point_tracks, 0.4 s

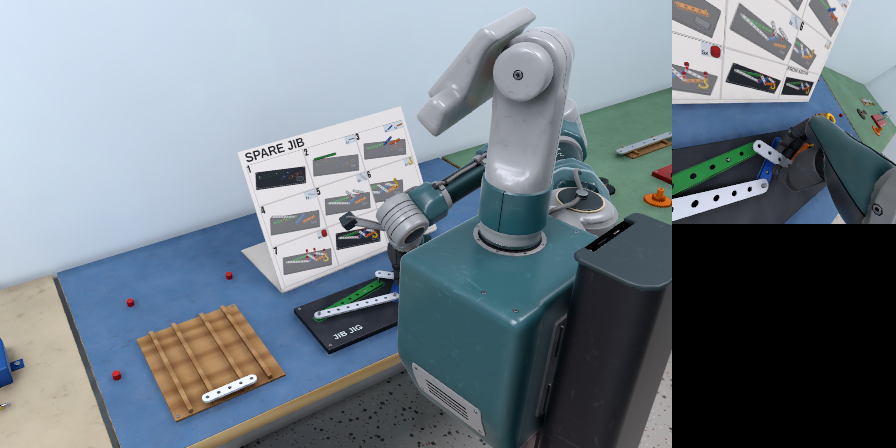R 130 102 1290, 3 85 53, 25 -52 82, 14, tips 15 32 124, 24 61 125, 7 61 125, -10 41 59, -21 41 53. Base. Camera 1615, -2 -85 -53
0: (401.1, 223.4, 1.226)
1: (397.9, 278.6, 1.276)
2: (400.7, 268.7, 1.304)
3: (0.015, 0.032, 0.124)
4: (0.024, 0.061, 0.125)
5: (0.007, 0.061, 0.125)
6: (-0.010, 0.041, 0.059)
7: (-0.021, 0.041, 0.053)
base: (0.000, 0.000, 0.000)

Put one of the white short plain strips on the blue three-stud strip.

0: (400.7, 225.4, 1.231)
1: (397.8, 278.2, 1.286)
2: (399.3, 272.4, 1.303)
3: (0.016, 0.038, 0.122)
4: (0.023, 0.057, 0.124)
5: (0.007, 0.059, 0.124)
